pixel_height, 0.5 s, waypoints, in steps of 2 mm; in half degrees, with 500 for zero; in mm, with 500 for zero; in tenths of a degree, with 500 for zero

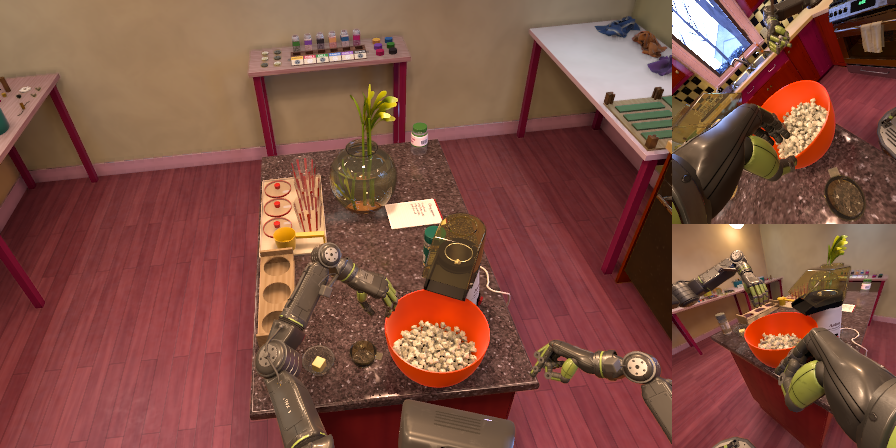R 395 1123 694, -71 68 -15, -37 -19 91, 0, tips 21 44 80, 18 47 124, 6 44 75, -10 40 66, -23 39 60. L 39 1135 908, 19 98 -8, -95 20 23, 29, tips 15 -26 124, 21 -69 125, 4 -70 126, -12 -71 122, -28 -73 109. Base. Camera 2267, -5 66 75, 100 7 0

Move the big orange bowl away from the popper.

R534372572t500500500i500501500m500500500r500500500l500500501 L381317552505505502503t500502500i500499500m500499500r500500500l500500500 B500500500
